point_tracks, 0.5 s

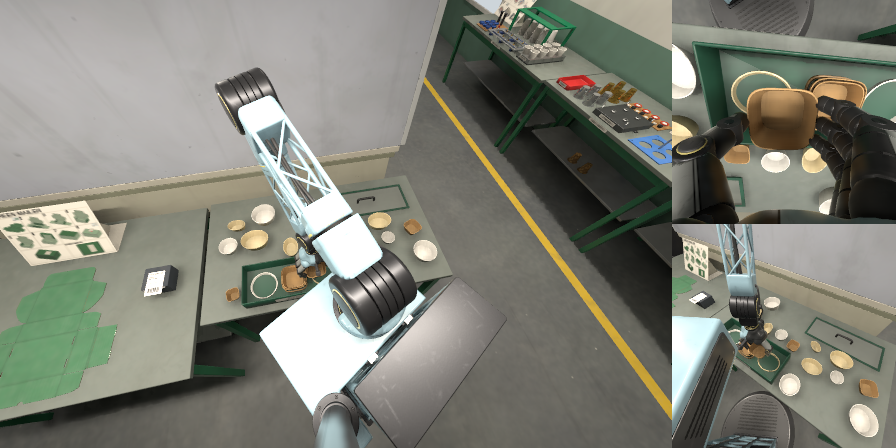R -97 192 1110, -2 53 85, -97 18 -14, 89, tips 0 -59 176, 30 50 178, 0 53 178, -30 49 178. Base. Camera 1184, 0 -53 -85
0: (312.2, 253.9, 1.009)
1: (325.4, 262.7, 1.118)
2: (301.7, 267.6, 1.103)
3: (0.000, -0.059, 0.176)
4: (0.030, 0.050, 0.178)
5: (0.000, 0.053, 0.178)
6: (-0.030, 0.049, 0.178)
base: (0.000, 0.000, 0.000)

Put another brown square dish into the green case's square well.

0: (287.9, 258.9, 1.015)
1: (301.9, 267.8, 1.122)
2: (281.1, 271.5, 1.110)
3: (0.000, -0.053, 0.176)
4: (0.030, 0.047, 0.178)
5: (0.000, 0.051, 0.178)
6: (-0.030, 0.046, 0.178)
